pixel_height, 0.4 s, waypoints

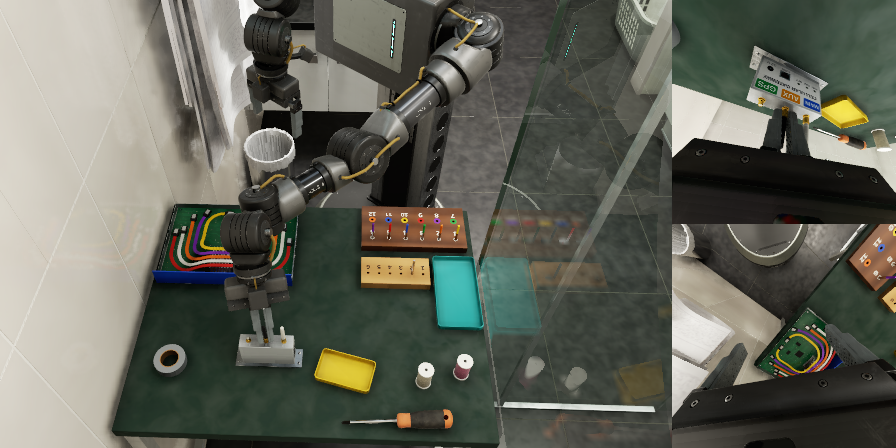R -133 842 987, 0 100 0, 75 0 -66, 110. L -139 987 538, 11 85 -51, 98 0 21, 8. Camera 1077, 0 77 63, 100 0 0

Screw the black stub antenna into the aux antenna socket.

R276118236500500500500 L265334091500563501492
